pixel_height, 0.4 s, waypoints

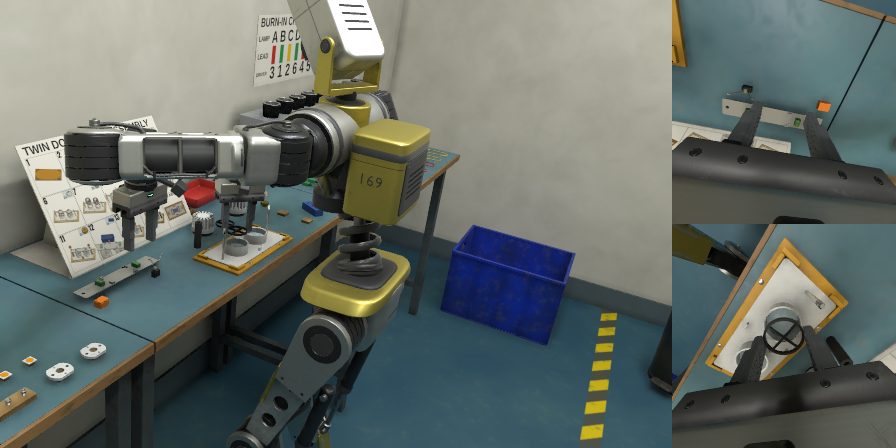R -162 635 1431, -1 100 0, -90 -1 -44, 50. L -335 591 1208, -1 100 0, -43 0 -90, 54. Base. Camera 713, 5 38 92, 99 -13 0

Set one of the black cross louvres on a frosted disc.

R236231065500500500490 L139239122 B500500500
